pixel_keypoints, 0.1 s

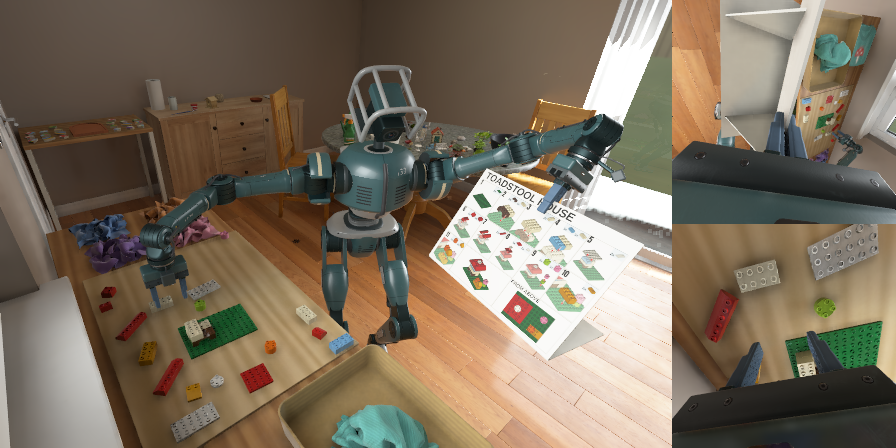R -471 212 1058, -4 87 50, 82 -26 51, 62. L 503 -37 892, -48 84 25, -77 -27 -58, 3. Base. Camera 828, 3 -86 -50

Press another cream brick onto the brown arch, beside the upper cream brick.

R318551538310609535343592538 L738411500705474502707477497
